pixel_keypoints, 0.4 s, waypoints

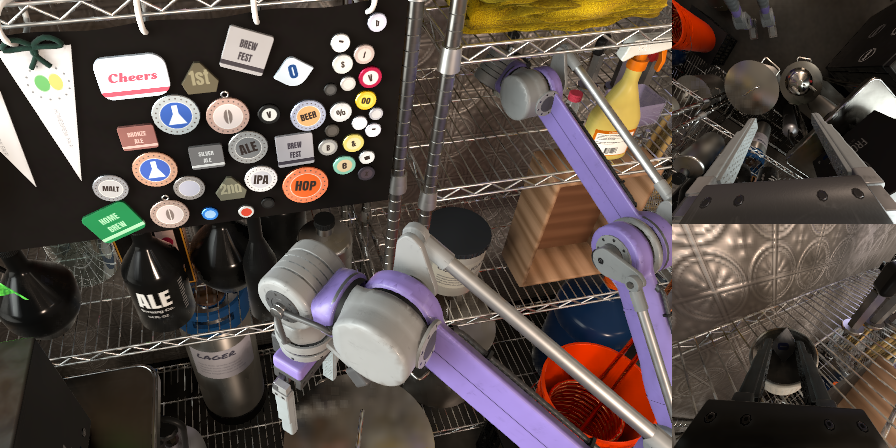R 407 -341 1282, 42 -19 89, 88 34 -34, 33. L -33 228 743, 0 70 71, -55 59 -59, 80. Camera 1945, 0 -70 -71

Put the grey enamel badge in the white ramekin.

R669272500662270502691281498
